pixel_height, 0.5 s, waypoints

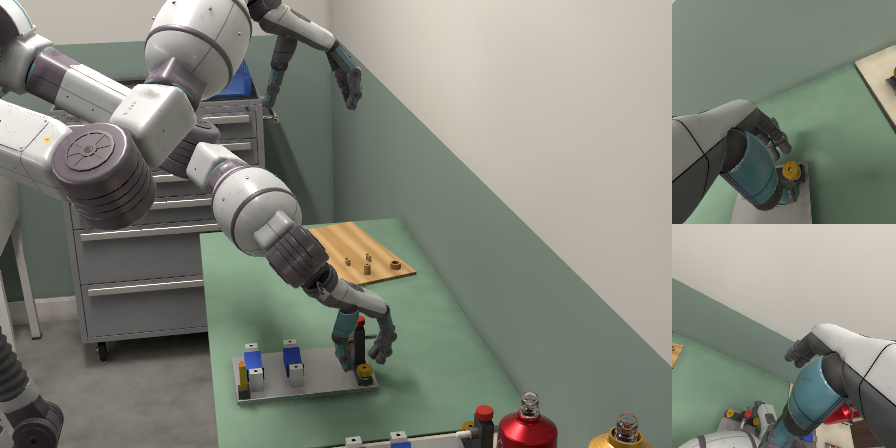R -51 369 1521, 0 100 0, 100 0 3, 119, tips 21 -14 152, 30 130 154, 6 130 155. L 36 827 1417, 0 100 1, -86 1 -51, 43, tips 22 -27 153, 33 -90 155, 9 -90 154. Camera 892, -1 37 93, 100 2 0

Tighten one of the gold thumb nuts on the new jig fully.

R309097522 L362364047500500500501t500500500i500500500m500500500
